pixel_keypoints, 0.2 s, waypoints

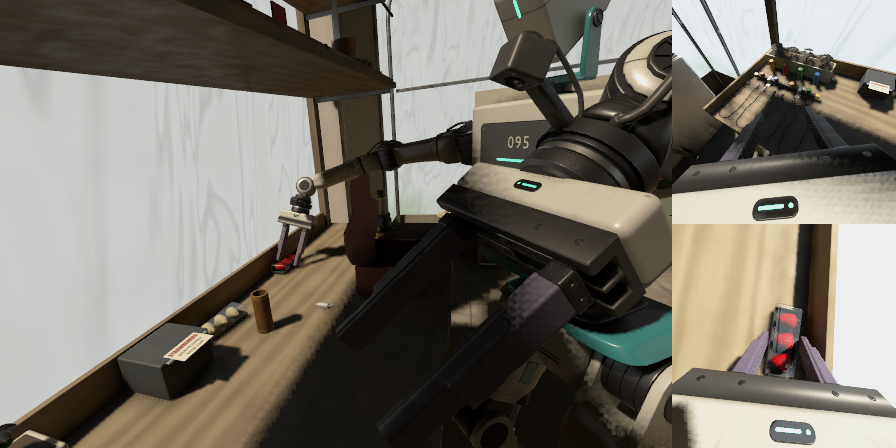R -163 123 1135, -24 97 -5, -92 -21 34, 57. L 28 98 222, -71 70 2, -26 -29 92, 76. Base. Camera 438, -10 -96 -28

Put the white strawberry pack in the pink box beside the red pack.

R460501500460555501443548498 B500500500
